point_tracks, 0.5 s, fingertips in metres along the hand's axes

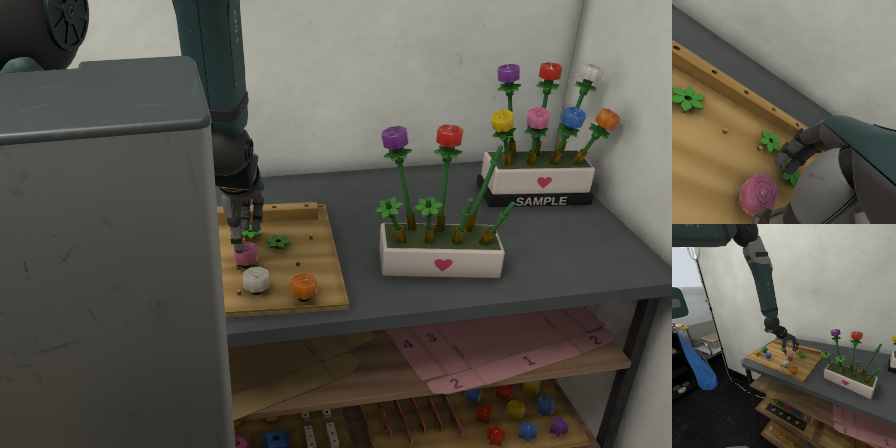R -149 16 1135, -2 86 51, 19 -50 85, 50, tips 15 14 124, 24 79 125, 6 80 125. Base. Camera 669, 2 -86 -51
0: (240.3, 167.0, 1.073)
1: (237.3, 244.3, 1.105)
2: (250.1, 222.2, 1.164)
3 thumb: (0.015, 0.014, 0.124)
4 index: (0.024, 0.079, 0.125)
5 middle: (0.006, 0.080, 0.125)
base: (0.000, 0.000, 0.000)

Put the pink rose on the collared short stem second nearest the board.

0: (240.6, 174.2, 1.081)
1: (237.7, 250.7, 1.113)
2: (250.3, 228.6, 1.172)
